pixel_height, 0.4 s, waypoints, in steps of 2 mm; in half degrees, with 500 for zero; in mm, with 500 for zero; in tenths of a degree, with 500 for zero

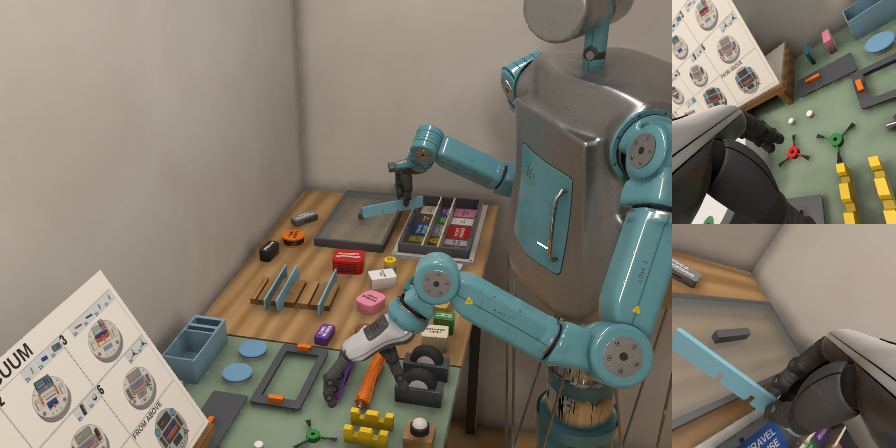R 151 794 1806, -2 100 5, -22 -6 97, 0, tips 15 39 124, 24 53 126, 7 54 125. L 26 761 992, 0 100 0, 98 0 21, 96, tips 15 12 123, 21 -106 124, 4 -106 125. Base. Camera 1668, -1 43 90, 100 3 0

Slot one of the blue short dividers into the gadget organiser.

R457189434501556500500t501510497i499494498m500496498 L366389453 B500500500
